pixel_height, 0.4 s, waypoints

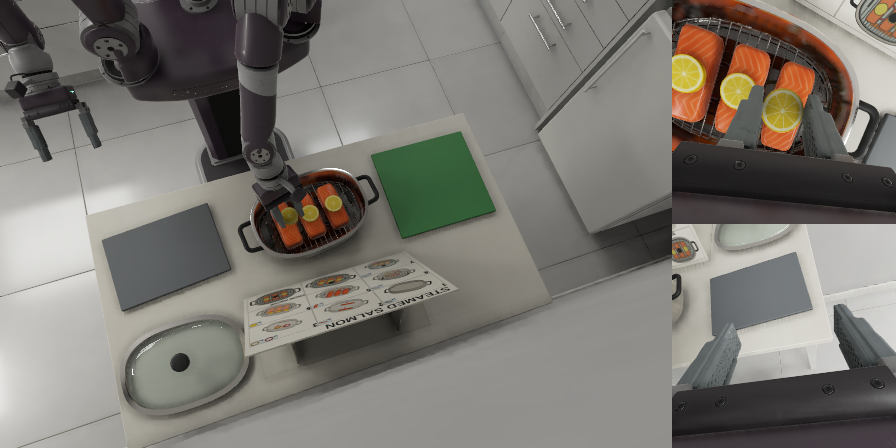R -508 907 460, 27 60 -75, -95 5 -31, 94. L -45 1017 358, 25 91 -34, -83 2 -56, 41. Base. Camera 1128, 6 95 32, 100 -6 0

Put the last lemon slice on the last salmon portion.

R070148221500500500500 L285217111500500501498 B500500500
